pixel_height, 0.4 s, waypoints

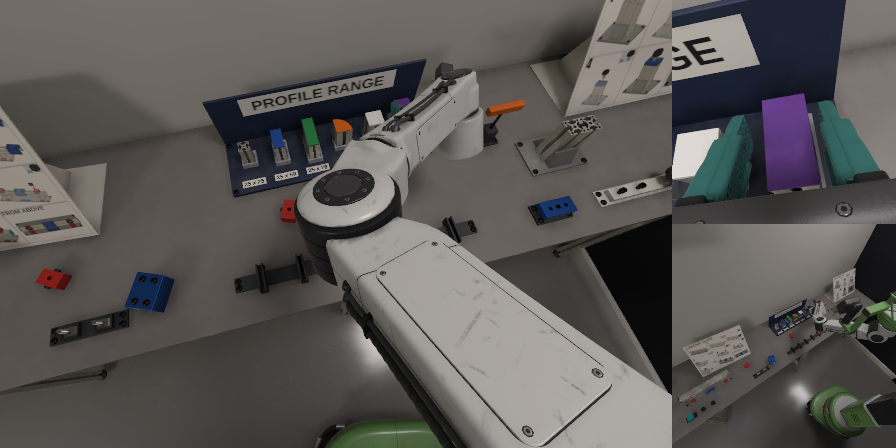R 167 561 510, -20 58 79, 97 0 25, 53. Base. Camera 654, 0 93 36, 100 0 0

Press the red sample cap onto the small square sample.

R412113112500500500488 B500500500
